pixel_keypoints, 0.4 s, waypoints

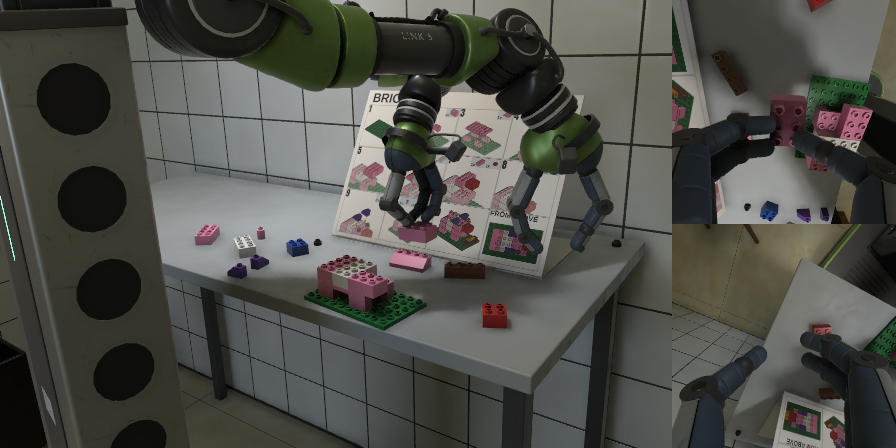R 269 18 753, 6 95 31, -99 1 16, 33, tips 0 -26 146, 12 24 147, -12 24 147. L 117 1 923, 8 96 27, -66 26 -70, 14, tips 0 16 129, 12 -16 131, -12 -15 130. Base. Camera 1138, -6 -95 -31

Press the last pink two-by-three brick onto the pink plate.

R721376500741519500693521501t500500500i500500500m500500500 L554415465552538477561532465t500492495i500508496m500506497 B500500500
